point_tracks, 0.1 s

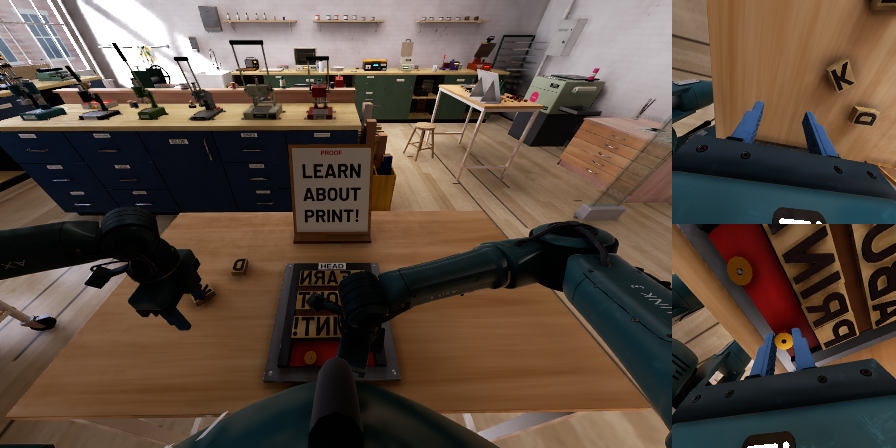R 37 265 452, 0 76 65, 27 -62 74, 23. L -294 173 455, 0 77 64, -2 -64 77, 55. Base. Head 0 40. Camera 534, 0 -77 -64
0: (357.2, 326.7, 0.375)
1: (350.9, 366.0, 0.436)
2: (355.4, 343.6, 0.468)
10: (160.9, 270.9, 0.378)
11: (198.7, 291.9, 0.484)
12: (180.9, 326.5, 0.427)
base: (0.000, 0.000, 0.000)
head: (0.000, 0.700)

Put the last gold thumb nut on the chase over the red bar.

0: (356.9, 328.7, 0.379)
1: (350.8, 365.6, 0.443)
2: (355.1, 346.4, 0.470)
10: (161.1, 270.8, 0.378)
11: (198.9, 291.8, 0.484)
12: (181.1, 326.4, 0.427)
